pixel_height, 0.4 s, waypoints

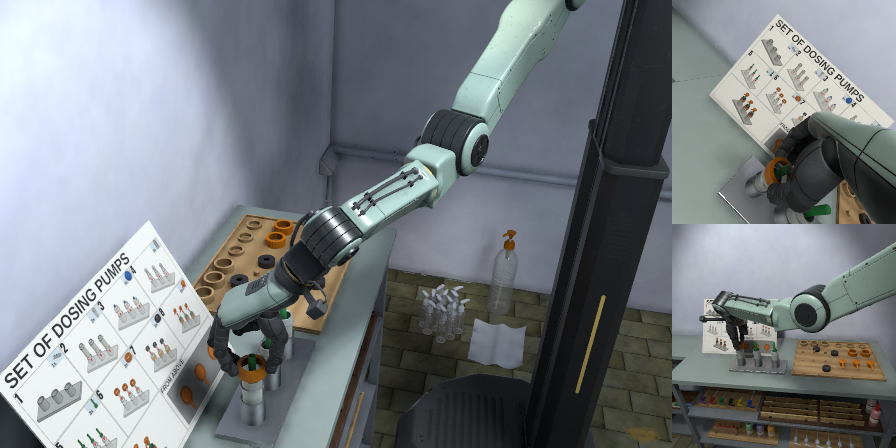R -108 753 857, 1 100 1, -100 1 6, 38, tips 20 24 149, 31 80 150, 7 82 150, -14 52 68. Camera 883, 2 50 87, 100 -4 0

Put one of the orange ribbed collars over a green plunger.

R249376100500500500485t501517497i499492498m500492498r500499500
